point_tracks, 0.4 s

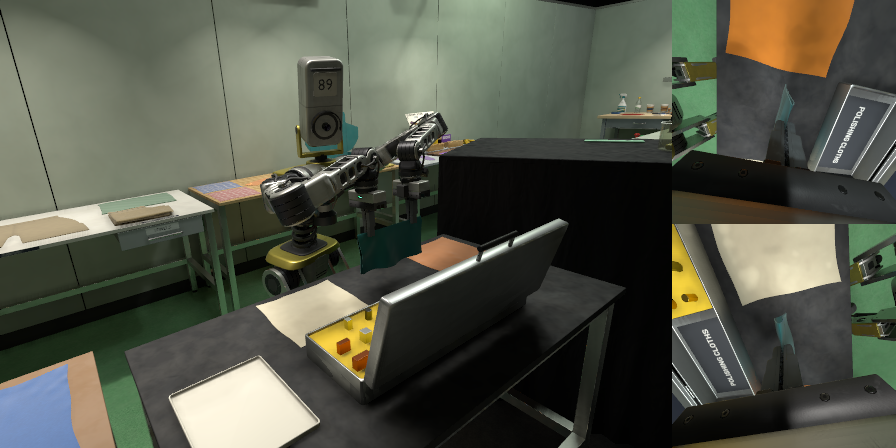R 96 23 1127, 10 96 25, -58 -15 80, 2. L 235 -15 1218, 9 96 26, 58 16 -80, 2. Base. Camera 557, -6 -95 -31
0: (365.4, 189.8, 1.096)
1: (371.2, 231.7, 1.118)
2: (366.2, 230.4, 1.136)
10: (409.4, 179.7, 1.187)
11: (413.7, 218.6, 1.209)
12: (408.5, 217.5, 1.227)
base: (0.000, 0.000, 0.000)

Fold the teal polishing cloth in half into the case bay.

0: (372.0, 190.7, 1.071)
1: (378.8, 233.6, 1.089)
2: (374.0, 232.7, 1.105)
10: (415.7, 180.0, 1.163)
11: (421.6, 219.7, 1.181)
12: (416.6, 219.1, 1.197)
